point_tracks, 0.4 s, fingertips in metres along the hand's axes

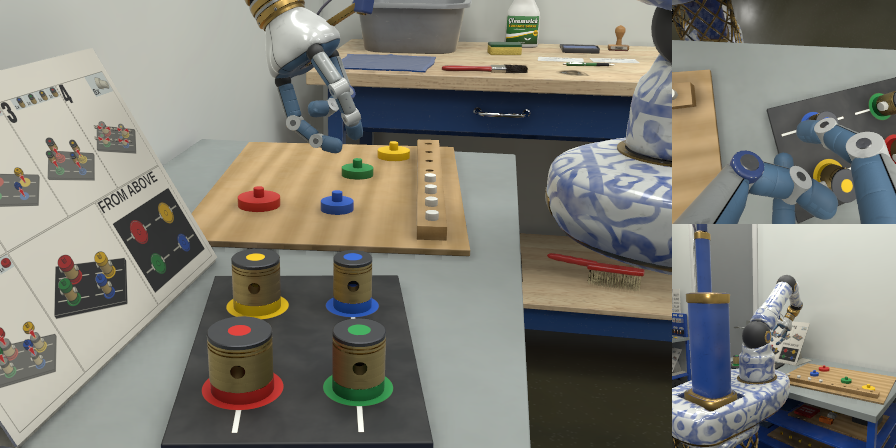R 14 -106 929, 49 87 0, -64 36 -68, 31, tips 0 29 102, 18 10 147, -18 10 147. Base. Camera 399, 0 -94 -34
0: (295.5, 39.1, 0.929)
1: (361.1, 124.0, 0.946)
2: (333.0, 136.6, 0.911)
3 thumb: (0.000, 0.029, 0.102)
4 index: (0.018, 0.010, 0.147)
5 middle: (-0.018, 0.010, 0.147)
base: (0.000, 0.000, 0.000)

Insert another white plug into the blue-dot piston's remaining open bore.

0: (323.6, 44.0, 1.017)
1: (395.6, 109.4, 1.035)
2: (368.3, 131.0, 1.015)
